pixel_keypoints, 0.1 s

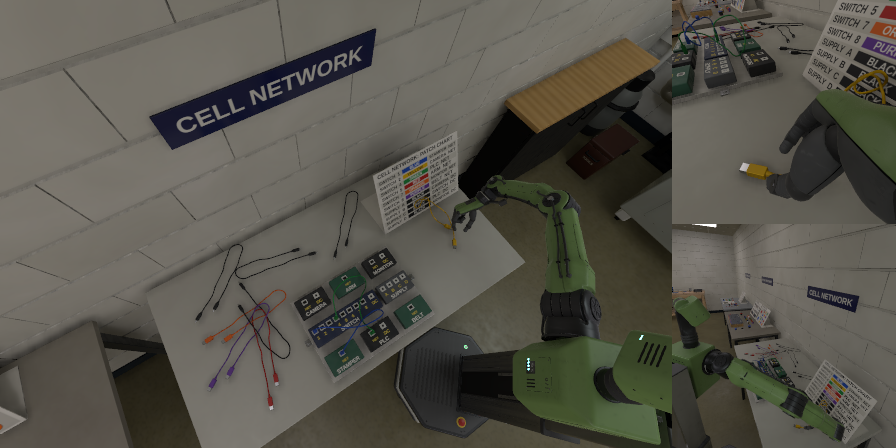R 522 19 1336, -8 89 46, -99 -10 2, 16, tips 15 25 124, 15 68 125, 7 43 74, -10 40 66. Base. Camera 2116, 2 -42 -91

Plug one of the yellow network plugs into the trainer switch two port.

R630466501626506501618505501t500500500i500500500r500500500 B500500500
